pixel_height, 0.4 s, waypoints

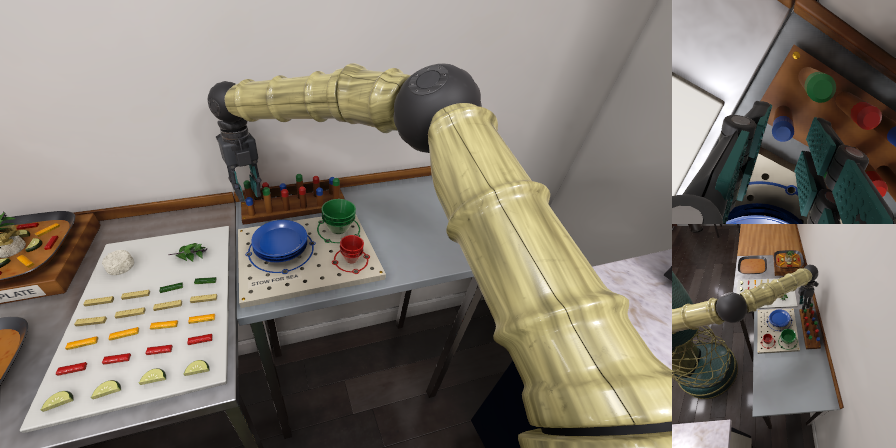R -241 463 721, 0 100 0, 87 0 49, 33. Base. Head -4 39. Camera 547, 0 63 78, 100 0 0

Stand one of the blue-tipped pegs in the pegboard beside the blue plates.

R247194065 B500500500 E497500
